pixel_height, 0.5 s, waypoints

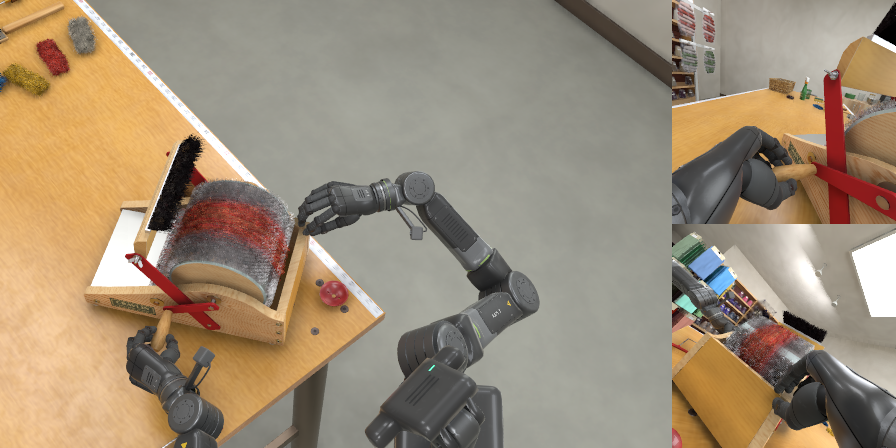R 40 1424 896, -76 61 -24, -58 -79 -19, 10, tips 16 36 123, 22 57 126, 4 67 125, -13 63 122, -28 56 109. L -233 1441 663, 4 60 80, 96 20 -20, 18, tips 15 -30 124, 22 -62 126, 4 -63 126, -12 -56 122, -28 -59 109. Camera 1541, 5 84 54, 100 -6 0

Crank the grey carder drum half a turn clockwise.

R310229112500500499490t499504499i499494498m500499500r500499500l500500500 L148319170500501500484t503473490i499517494m501509496r500500500l501500500
